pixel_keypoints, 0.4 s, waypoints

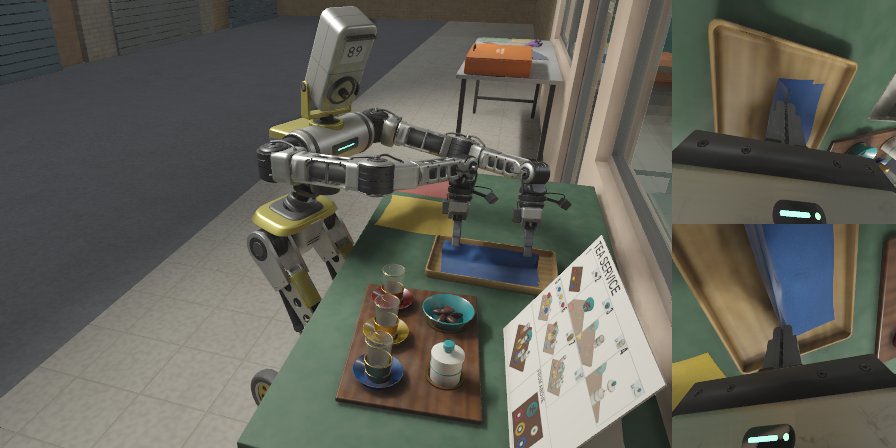R 331 49 1454, -4 97 22, -30 20 -93, 2. L 509 74 1403, -4 99 13, -29 11 -95, 2. Base. Camera 755, 0 -89 -45

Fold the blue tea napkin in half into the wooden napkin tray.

R623465515618528512618529518 L692478513688544519688543513 B500500500
